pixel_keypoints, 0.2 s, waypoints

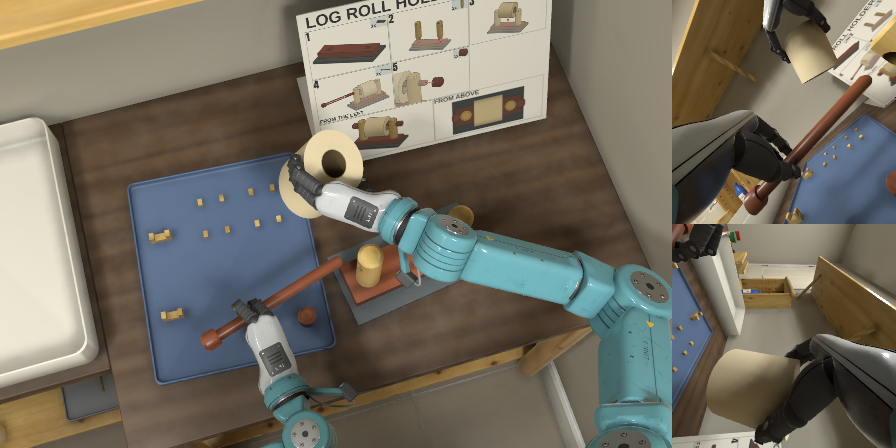R -18 -72 1203, -31 -53 79, -89 -13 -43, 85, tips 11 -9 123, 22 90 127, 4 91 128. L -127 137 1278, -39 -32 86, 29 85 44, 10, tips 16 -31 127, 20 -58 126, 0 -56 123. Base. Camera 1370, 0 -34 -94

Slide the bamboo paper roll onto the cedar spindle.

R521475485522434489467410495t499513502i500488500m500492499 L442685500418640498414624501t501467488i500516494m504513493 B499500500
